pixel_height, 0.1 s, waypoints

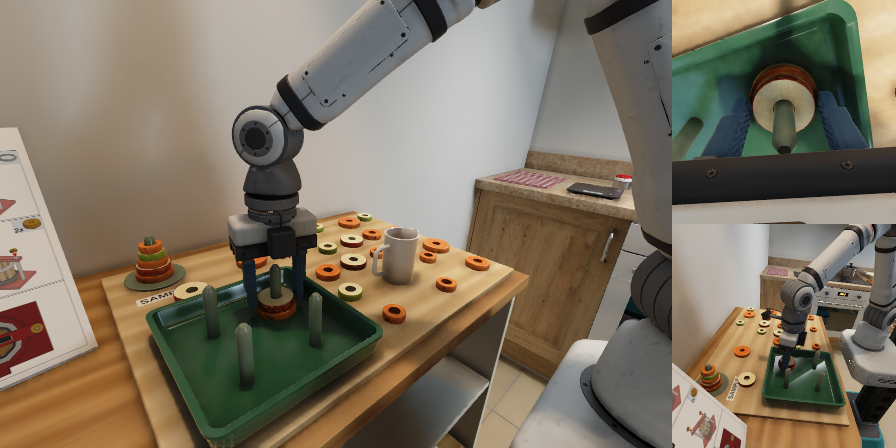R -78 260 404, 1 100 0, 89 -1 46, 58. Base. Camera 306, 1 34 94, 100 -4 0

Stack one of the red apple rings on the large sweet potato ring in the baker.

R275292046499500500503 B499500500
